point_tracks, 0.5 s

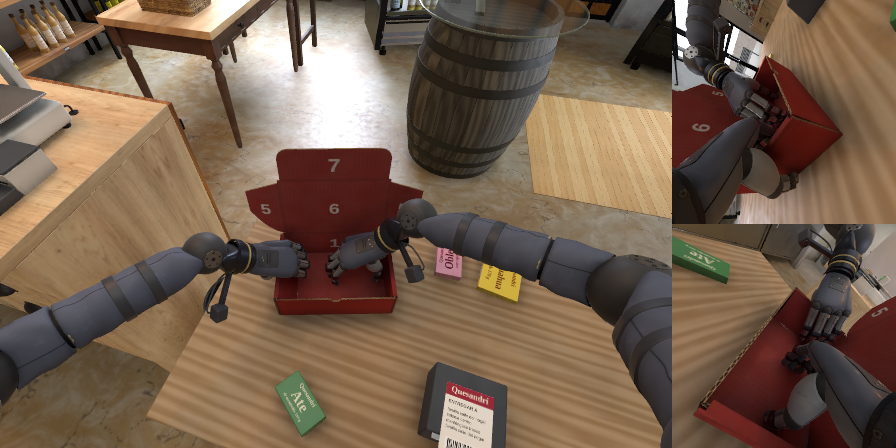R 43 124 746, -1 61 79, -100 3 -4, 72, tips 16 2 124, 21 89 125, 4 89 125, -13 90 122, -27 91 108. L -106 111 745, 8 27 96, -100 7 6, 31, tips 15 -21 124, 21 -70 125, 3 -66 126, -13 -63 122, -28 -80 110. Base. Head 0 52. Camera 1480, 0 -62 -79
0: (357.5, 248.6, 0.651)
1: (374.2, 276.7, 0.748)
2: (333.7, 278.3, 0.745)
3: (0.016, 0.002, 0.124)
4: (0.021, 0.089, 0.125)
5: (0.004, 0.089, 0.125)
6: (-0.013, 0.090, 0.122)
7: (-0.027, 0.091, 0.108)
10: (274.5, 263.9, 0.630)
11: (277.0, 272.7, 0.746)
12: (299.3, 271.4, 0.743)
13: (0.015, -0.021, 0.124)
14: (0.021, -0.070, 0.125)
15: (0.003, -0.066, 0.126)
16: (-0.013, -0.063, 0.122)
17: (-0.028, -0.080, 0.110)
base: (0.000, 0.000, 0.000)
head: (-0.001, 0.909)

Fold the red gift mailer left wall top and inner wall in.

0: (358.9, 252.6, 0.662)
1: (371.5, 280.4, 0.758)
2: (338.2, 281.6, 0.755)
3: (0.015, 0.007, 0.124)
4: (0.021, 0.088, 0.125)
6: (-0.013, 0.089, 0.121)
7: (-0.027, 0.092, 0.109)
10: (272.4, 263.5, 0.633)
11: (281.9, 272.0, 0.749)
12: (290.6, 271.5, 0.748)
13: (0.019, -0.061, 0.109)
14: (0.020, -0.048, 0.118)
15: (0.004, -0.053, 0.120)
16: (-0.012, -0.058, 0.119)
17: (-0.028, -0.063, 0.109)
head: (0.002, 0.908)
